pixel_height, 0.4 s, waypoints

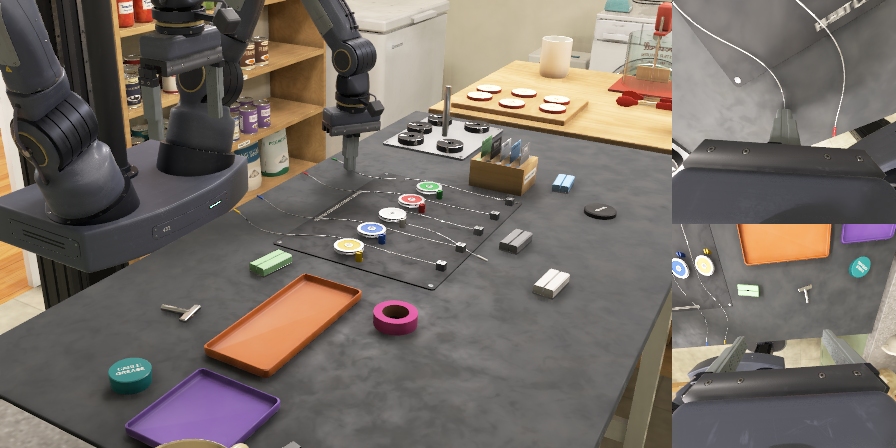R -203 320 1037, 0 100 0, -52 0 -85, 110. L 33 563 1525, -2 100 2, -91 -1 -42, 0. Base. Camera 584, 0 42 91, 100 -1 0

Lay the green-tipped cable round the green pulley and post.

R186119264500500500500 L350154025512445509500 B500500500
